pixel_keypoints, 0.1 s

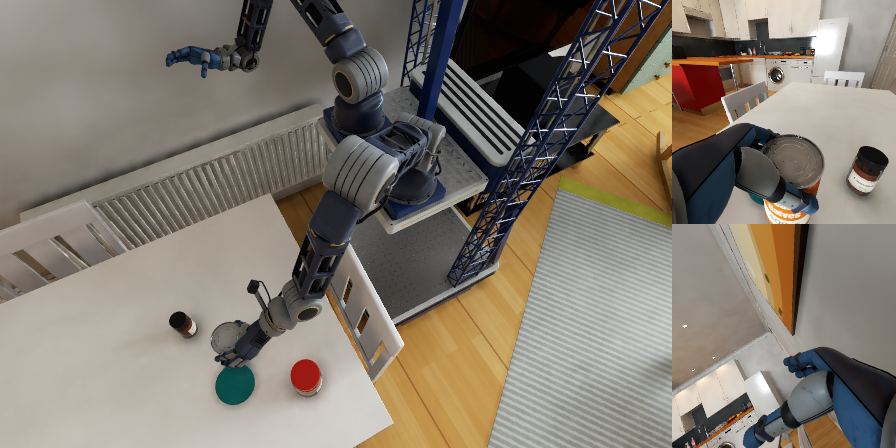R -418 -442 1150, -22 73 -64, -89 -41 -17, 81, tips 13 -10 103, 18 89 104, 3 90 105, -11 90 102. L -242 265 935, -69 15 71, 31 -82 48, 71, tips 11 1 105, 17 -84 106, 3 -80 105, -11 -80 102. Camera 1064, -1 -52 -86

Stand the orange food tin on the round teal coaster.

R369235500368276500334251500 L421706475395678470383730475t503459497i499524503m501517498r500500500
